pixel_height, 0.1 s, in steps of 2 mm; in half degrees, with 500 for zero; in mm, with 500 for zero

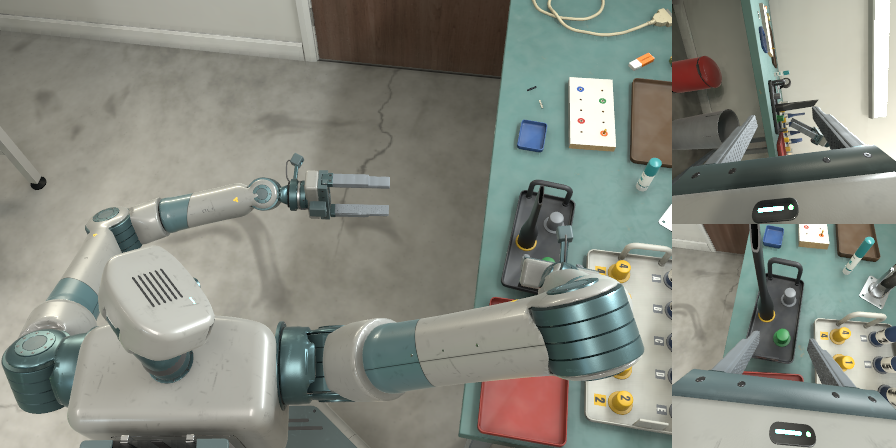R 325 1238 589, 15 82 56, 97 0 -26, 90. L 0 1250 773, 100 4 -6, 4 -100 0, 103. Camera 2213, -7 87 49, 100 8 0

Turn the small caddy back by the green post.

R556271501499501501500 L383196482500500500500
